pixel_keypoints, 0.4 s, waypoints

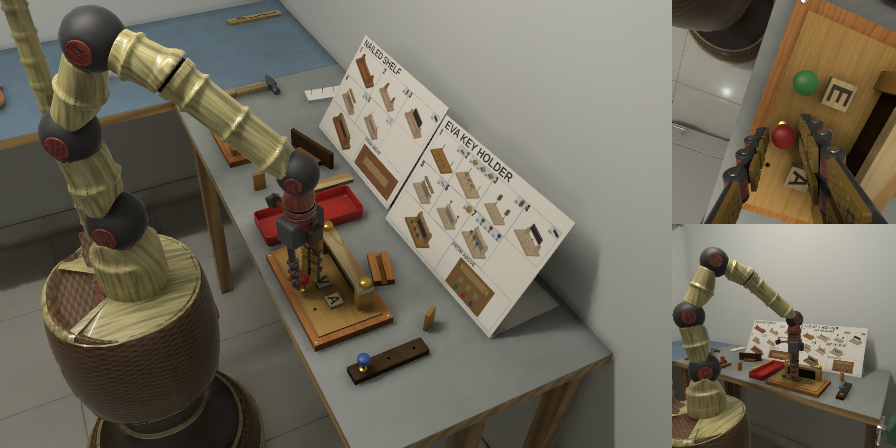R -70 110 1361, 0 73 68, 67 -51 55, 33. Base. Camera 1073, 0 -74 -68

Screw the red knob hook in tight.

R465515500469588497464562504 B500500500
